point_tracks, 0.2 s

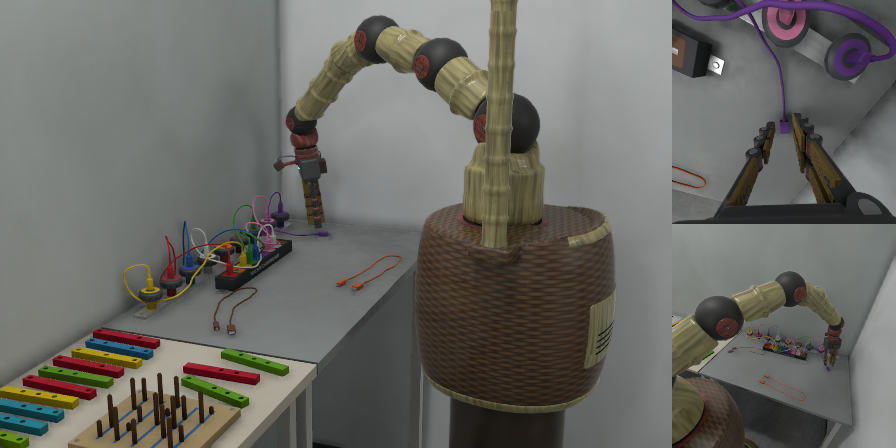R -53 -14 2508, 14 94 30, -13 -28 95, 29. Base. Camera 734, 0 -96 -28
0: (309.4, 176.0, 2.473)
1: (316.8, 220.3, 2.485)
2: (314.8, 215.4, 2.532)
base: (0.000, 0.000, 0.000)

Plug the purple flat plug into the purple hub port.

0: (309.4, 178.7, 2.475)
1: (317.2, 222.9, 2.487)
2: (315.3, 218.0, 2.534)
